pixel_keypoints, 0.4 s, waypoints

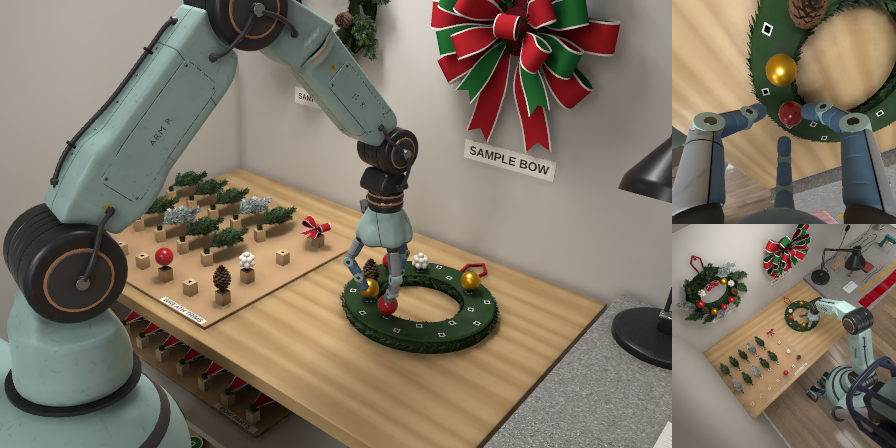R 80 108 1166, -1 91 41, 98 9 -19, 45, tips 0 -31 146, 27 16 146, -26 15 146. Base. Camera 690, 3 -90 -43

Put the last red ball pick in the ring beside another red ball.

R461455527442547523481550529t500500501i501500501m498501500 B500500500
